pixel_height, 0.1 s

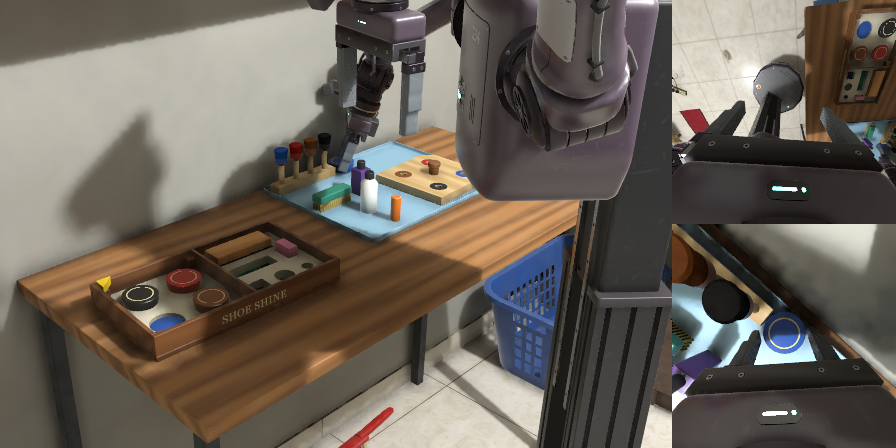R 24 705 1748, -31 95 0, -1 0 100, 68. L 51 315 940, 0 100 0, -56 0 83, 110. Base. Camera 734, 0 44 90, 100 -1 0

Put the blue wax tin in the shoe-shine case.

R343159029501500500460 L375109418500500500500 B500500500
